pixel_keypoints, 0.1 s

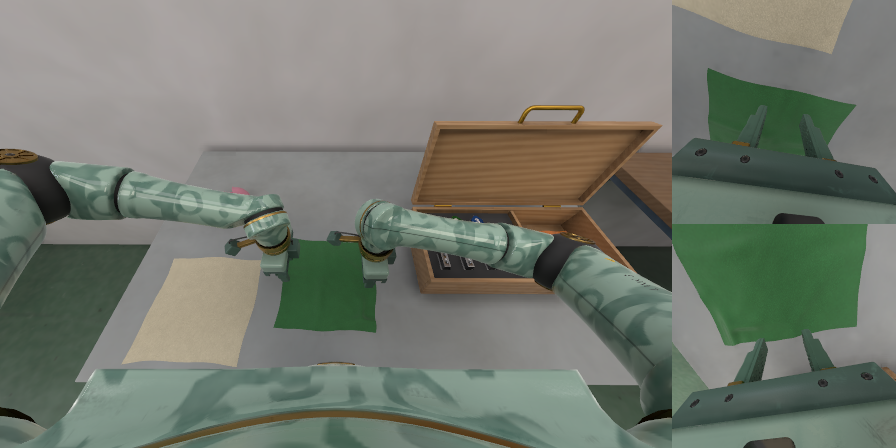R 80 121 557, 0 58 81, -1 -81 58, 49. L -125 109 567, 1 58 81, 1 -81 58, 47. Base. Head 0 54. Camera 592, 0 -58 -81

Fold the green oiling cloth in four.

R536545543531597537529559535 L442535542454552534450587537 E499500
